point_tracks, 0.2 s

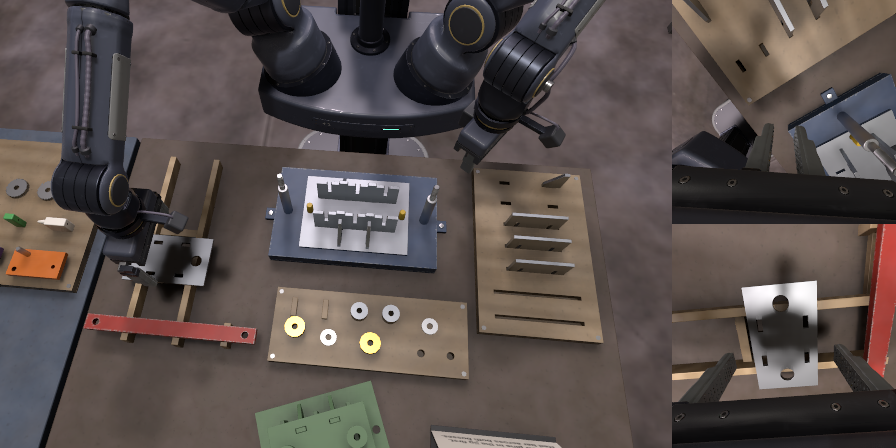R -309 43 787, 2 40 91, -9 91 -40, 108. L 241 -113 799, 1 41 91, -67 68 -30, 22. Base. Camera 801, -2 -40 -91
0: (126.0, 219.0, 0.677)
1: (165.4, 214.2, 0.813)
2: (147.0, 283.3, 0.761)
10: (493.2, 116.2, 0.689)
11: (465.0, 166.4, 0.793)
12: (479.0, 151.1, 0.805)
base: (0.000, 0.000, 0.000)

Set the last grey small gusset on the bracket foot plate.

0: (126.0, 219.1, 0.677)
1: (165.3, 214.3, 0.813)
2: (146.9, 283.4, 0.761)
10: (520.6, 118.5, 0.697)
11: (491.3, 168.7, 0.799)
12: (501.6, 151.5, 0.813)
